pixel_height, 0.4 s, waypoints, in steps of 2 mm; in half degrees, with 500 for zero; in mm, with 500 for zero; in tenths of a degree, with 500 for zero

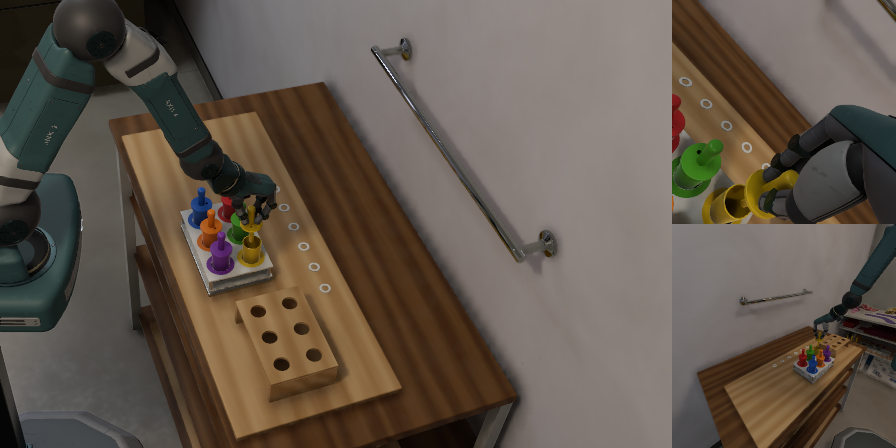R -25 1318 1260, 0 100 0, 87 0 50, 6, tips 15 33 125, 24 54 126, 6 54 126. Base. Camera 2302, 8 72 69, 99 -10 0

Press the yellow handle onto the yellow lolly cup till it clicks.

R252226476500500500494t500505499i499496499m500497498 B500500500
